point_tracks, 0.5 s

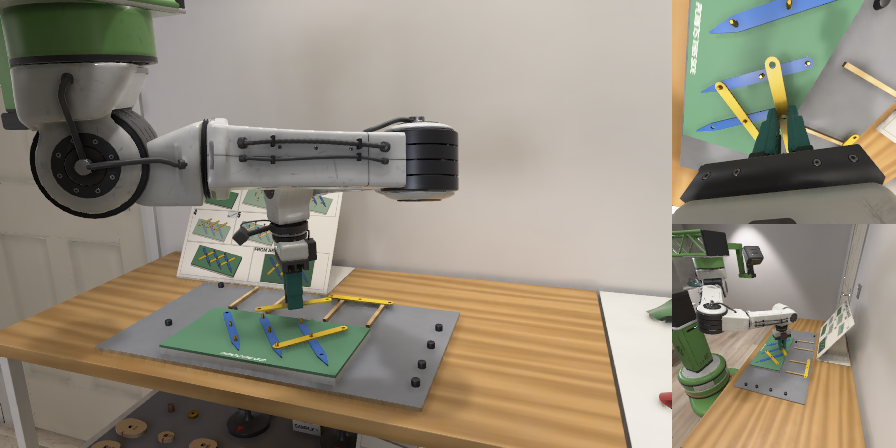R -79 143 998, 4 97 26, -25 -24 94, 15. Base. Camera 461, -4 -97 -25
0: (288.9, 238.0, 0.967)
1: (294.6, 302.6, 0.981)
2: (291.3, 295.7, 1.014)
base: (0.000, 0.000, 0.000)

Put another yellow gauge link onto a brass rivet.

0: (263.1, 253.9, 0.939)
1: (269.7, 318.4, 0.960)
2: (265.8, 314.5, 0.978)
